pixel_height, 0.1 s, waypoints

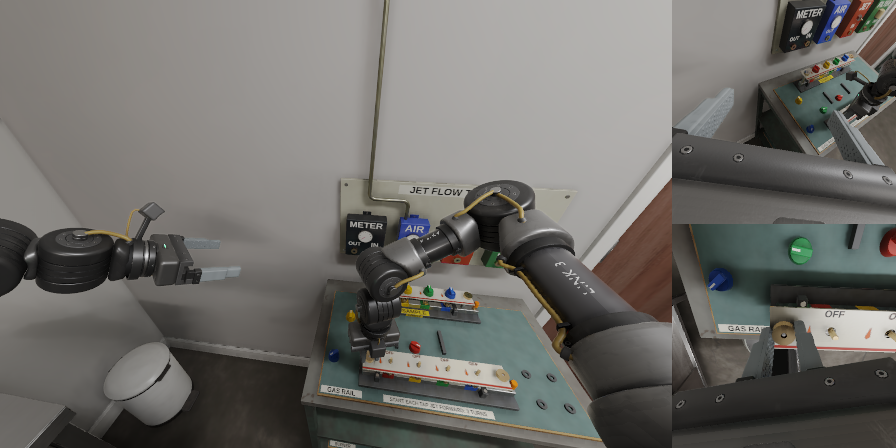R 87 597 296, 0 100 -1, 99 0 14, 25. L -245 326 367, 65 49 58, 67 -1 -74, 110. Base. Camera 713, 0 55 84, 100 0 0

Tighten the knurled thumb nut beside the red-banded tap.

R369354116500556500493 L222256387 B500500500
